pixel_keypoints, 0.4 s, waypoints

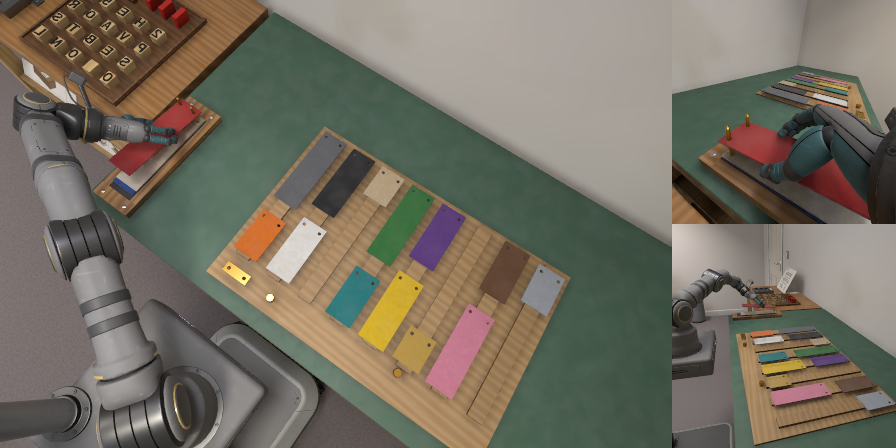R -368 -201 891, 35 -22 91, 88 41 -24, 48, tips 13 8 104, 17 64 105, 3 74 105. Base. Camera 1702, 4 -34 -94

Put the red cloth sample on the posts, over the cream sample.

R286373539321362532340376537t500507500i500500500m500494500 B500500500
